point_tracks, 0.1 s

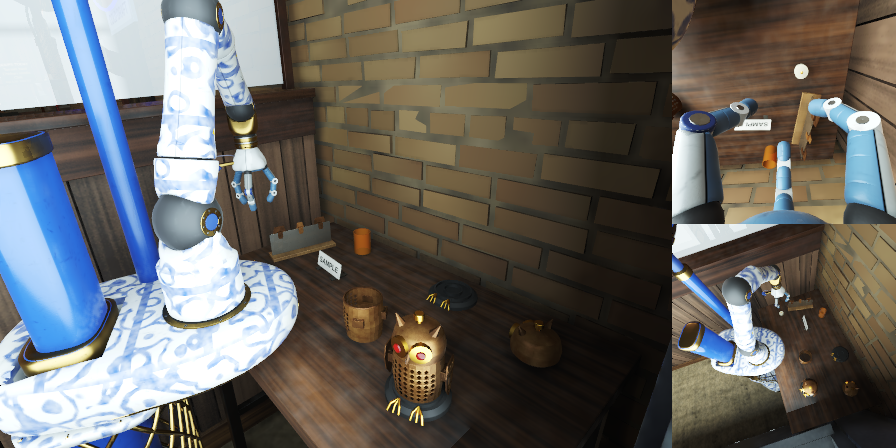R -223 -64 1040, 7 92 38, -3 -38 92, 65, tips 0 -42 146, 35 20 146, -35 20 146. Base. Camera 561, -7 -92 -38
0: (247.7, 157.0, 0.994)
1: (252.0, 204.9, 1.001)
2: (257.1, 195.0, 1.079)
3: (0.000, -0.042, 0.146)
4: (0.035, 0.020, 0.146)
5: (-0.035, 0.020, 0.146)
base: (0.000, 0.000, 0.000)

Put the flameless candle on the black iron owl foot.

0: (244.1, 175.2, 1.028)
1: (247.8, 221.7, 1.035)
2: (254.1, 210.1, 1.115)
4: (0.036, 0.021, 0.146)
5: (-0.036, 0.021, 0.146)
